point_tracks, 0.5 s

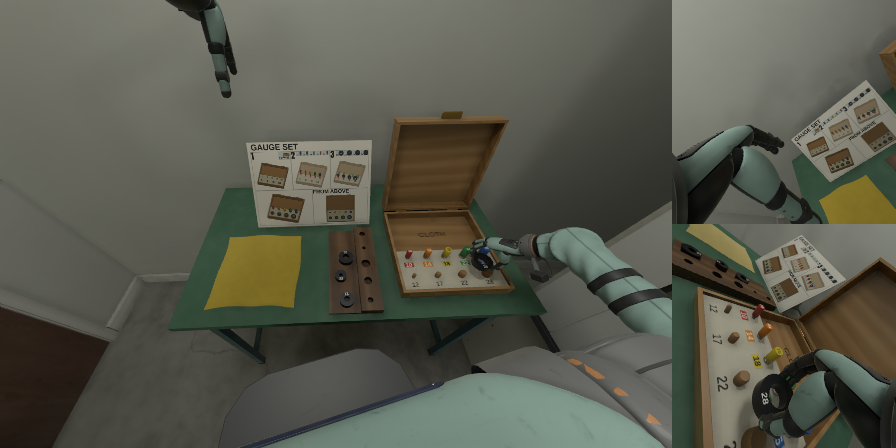R 429 106 651, -1 65 76, -60 -61 51, 46, tips 12 10 104, 18 70 105, 3 69 105. L -162 -219 335, 0 65 76, 24 74 -63, 81, tips 13 10 103, 18 -89 104, 3 -90 105. Base. Head -14 49. Camera 658, 0 -65 -76
0: (507.4, 234.4, 0.559)
1: (493.8, 267.7, 0.634)
2: (472.3, 251.8, 0.668)
3: (0.012, 0.010, 0.104)
4: (0.018, 0.070, 0.105)
5: (0.003, 0.069, 0.105)
10: (186.2, -49.7, 0.244)
11: (224.3, 88.9, 0.303)
12: (228.3, 66.7, 0.366)
13: (0.013, 0.010, 0.103)
14: (0.018, -0.089, 0.104)
15: (0.003, -0.090, 0.105)
base: (0.000, 0.000, 0.000)
head: (-0.248, 0.851)

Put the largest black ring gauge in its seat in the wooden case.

0: (517.6, 242.8, 0.568)
1: (500.7, 272.8, 0.646)
2: (484.0, 260.5, 0.673)
3: (0.013, 0.029, 0.101)
4: (0.017, 0.058, 0.104)
5: (0.004, 0.062, 0.104)
10: (185.8, -49.6, 0.244)
11: (224.0, 89.0, 0.303)
12: (228.1, 66.7, 0.366)
